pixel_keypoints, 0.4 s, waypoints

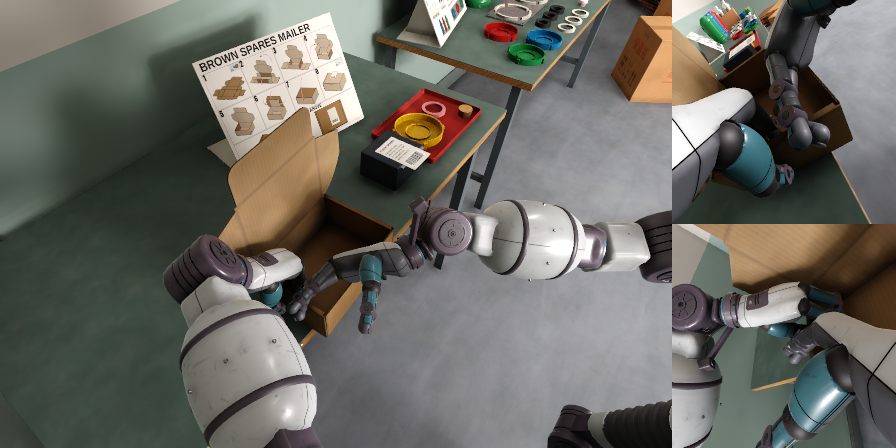R -11 149 725, -45 72 -53, -80 -6 60, 117, tips 22 -14 152, 32 128 154, 17 120 156. L -97 150 847, 3 66 75, -57 63 -52, 6, tips 19 -47 152, 30 -73 154, 6 -73 154. Base. Camera 1540, 0 -68 -74

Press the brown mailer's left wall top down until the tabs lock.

R522545497527634487460620500t500500501i499502499m477525494 L439559502444620504451609500t504494499i500502499m500503499 B500500500
